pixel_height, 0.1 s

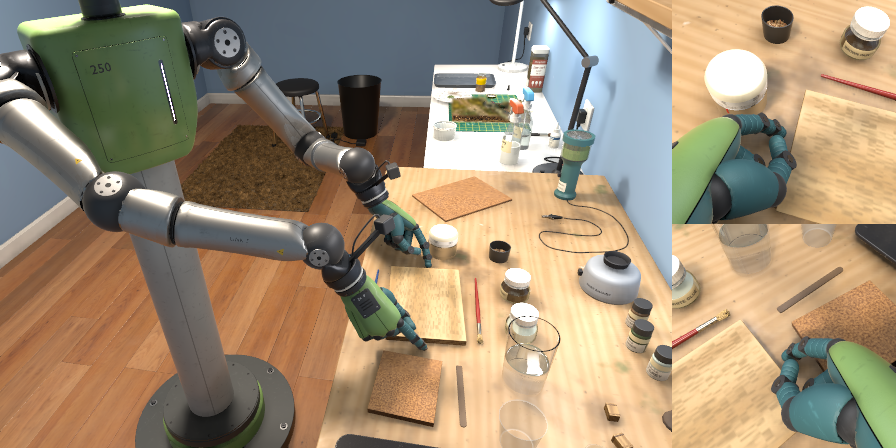R 80 610 620, 35 78 52, 42 36 -83, 0, tips 33 78 94, 29 110 121, 5 41 64, -10 38 59, -22 37 54. L 105 609 788, -7 78 -63, -85 -37 -36, 0, tips 33 -78 94, 29 -110 121, 5 -41 64, -10 -38 59, -22 -38 54. Camera 635, -3 54 84, 100 5 0

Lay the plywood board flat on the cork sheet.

R397315025502500501500t500500500i497500500m500500501r500500500l500500500 L399264026500500502500t500500500i498500500m500501500r501500500l501500500
